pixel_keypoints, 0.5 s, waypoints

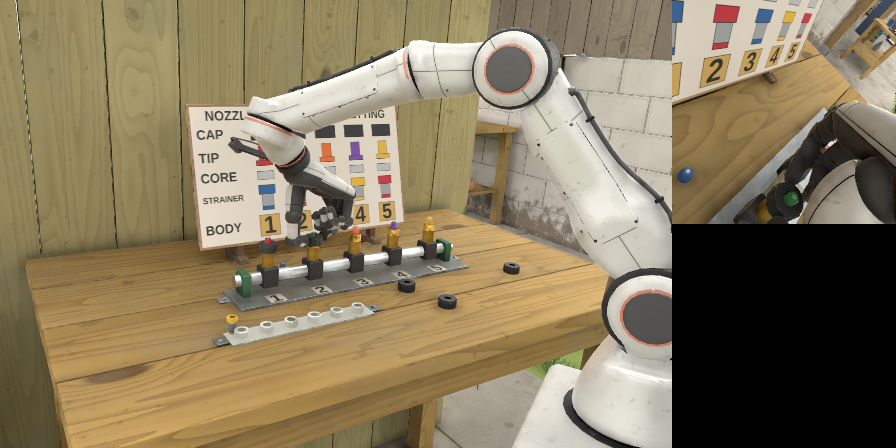R -43 42 1172, -2 96 30, 66 -21 72, 21, tips 24 36 154, 24 96 156, 9 62 105, -14 58 91, -31 56 83. Base. Camera 467, 5 -96 -29

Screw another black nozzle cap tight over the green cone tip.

R479443500479534501477525504t499500500i500500500m500500500r500499503l501499501 B500500500
